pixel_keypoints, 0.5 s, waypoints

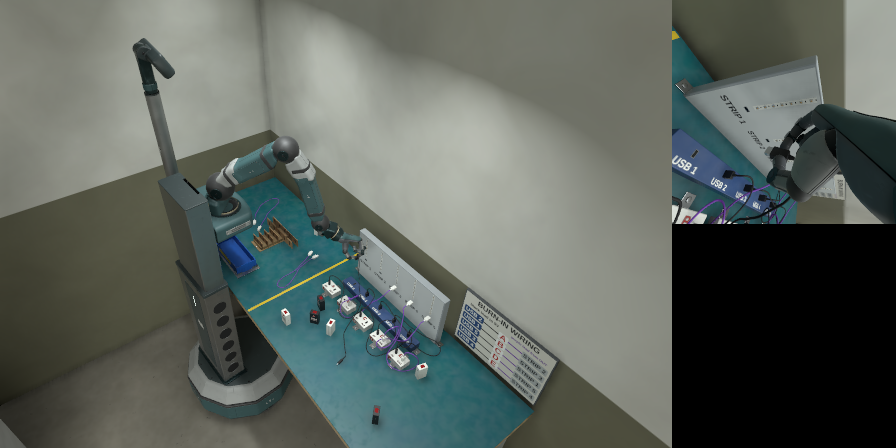R 93 149 2026, 29 94 19, 90 -33 28, 4, tips 19 33 107, 19 59 109, 6 45 63. Base. Camera 1617, 1 -76 -65

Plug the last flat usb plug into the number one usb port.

R510534538519572530521571530t501514492i502486491m500500500 B500500500
